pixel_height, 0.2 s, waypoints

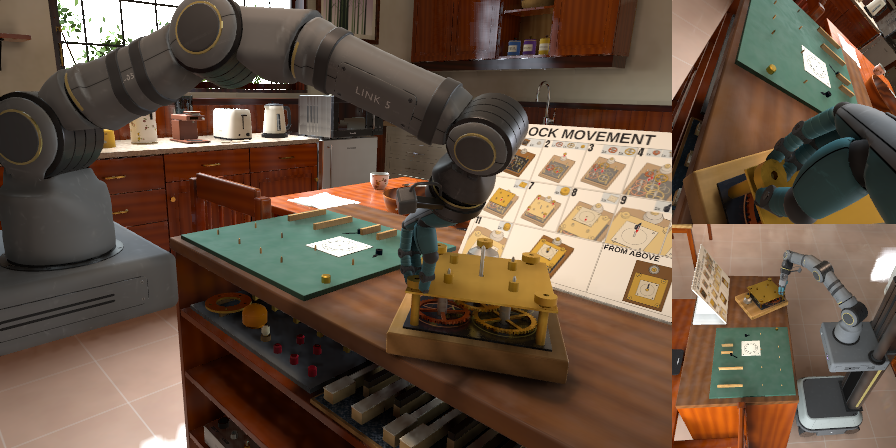R 107 226 582, 0 100 0, -25 0 97, 15, tips 12 24 104, 19 53 105, 5 49 104. Base. Camera 323, 0 26 97, 100 -1 0

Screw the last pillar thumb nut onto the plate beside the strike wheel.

R417278097500500500485t504531486i498484494m500487493 B500500500
